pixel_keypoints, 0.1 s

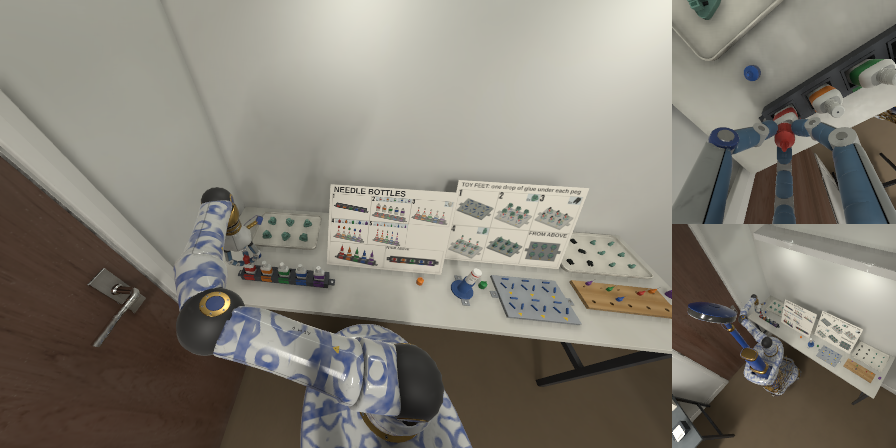R -303 116 757, 0 69 72, 36 67 -65, 20, tips 0 -17 146, 16 9 146, -15 9 146. Base. Camera 1507, 0 -69 -73

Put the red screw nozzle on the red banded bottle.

R398515501409542505411559496t500497500i501501500m499501500 B500500500
